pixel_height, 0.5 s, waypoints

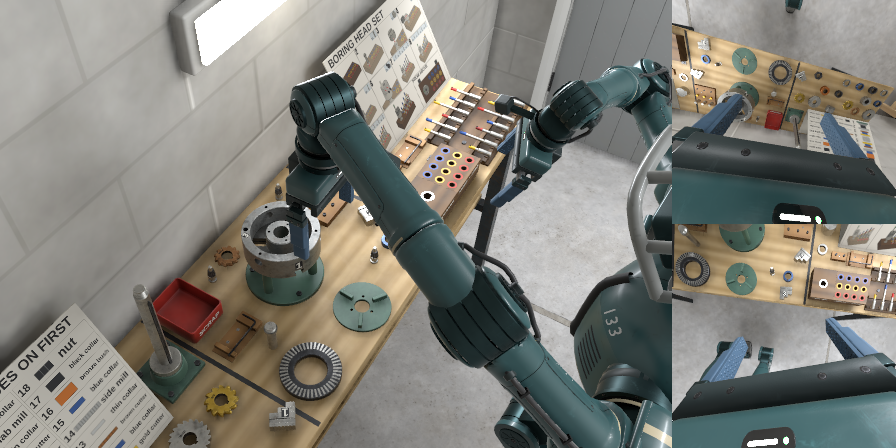R 291 885 880, -35 91 20, 22 -13 97, 110. L -19 734 639, 0 100 0, -51 0 -86, 110. Base. Camera 1219, 0 76 65, 100 0 0

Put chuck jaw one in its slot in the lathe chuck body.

R501172334500500500500 L323220485500500500500 B641476495
